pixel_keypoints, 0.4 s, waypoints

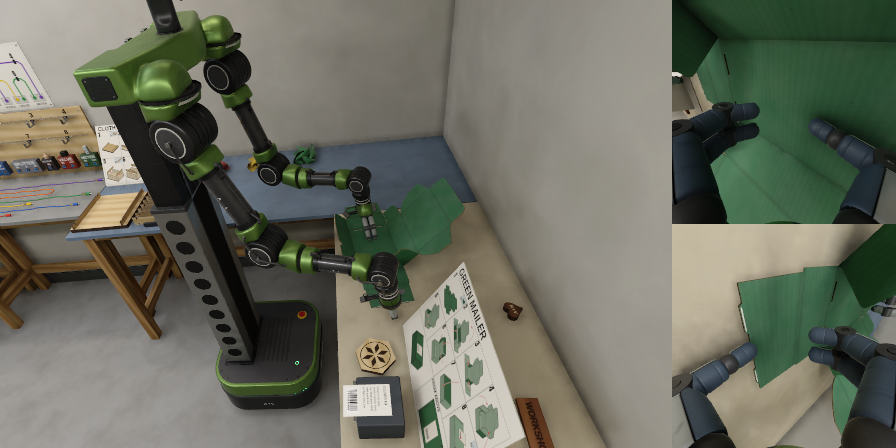R 164 224 1228, 8 15 99, -26 -95 17, 50, tips 0 -36 130, 12 32 131, -12 32 131. L 134 59 1434, 22 97 4, 1 -4 100, 48, tips 0 33 129, 12 -32 131, -12 -32 131. Base. Camera 992, -10 -77 -63

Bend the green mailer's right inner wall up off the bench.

R552594495552605497547579494t500503501i500500500m500500500 L527478507533524511535526500t500523504i500500500m500500500 B500500500
